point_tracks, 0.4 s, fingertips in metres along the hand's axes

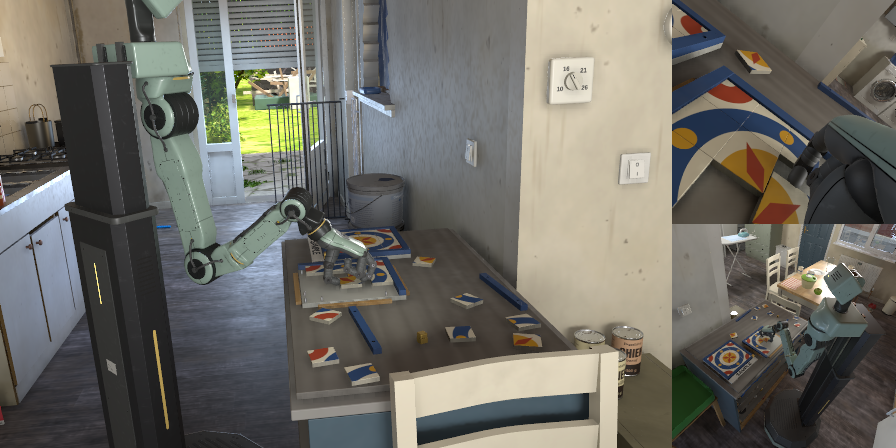R 38 156 1588, 7 96 28, 99 -9 6, 32, tips 21 22 132, 21 91 133, 8 54 76, -14 51 67. Base. Camera 617, -5 -96 -27
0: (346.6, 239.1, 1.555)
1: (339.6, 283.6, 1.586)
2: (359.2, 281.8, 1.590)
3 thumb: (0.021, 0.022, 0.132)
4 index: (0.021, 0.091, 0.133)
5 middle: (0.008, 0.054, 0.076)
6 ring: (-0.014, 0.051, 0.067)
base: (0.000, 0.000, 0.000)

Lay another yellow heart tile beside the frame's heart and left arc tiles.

0: (346.1, 237.0, 1.555)
1: (339.0, 281.6, 1.586)
2: (359.2, 279.6, 1.590)
3 thumb: (0.020, 0.020, 0.135)
4 index: (0.021, 0.092, 0.135)
6 ring: (-0.014, 0.050, 0.067)
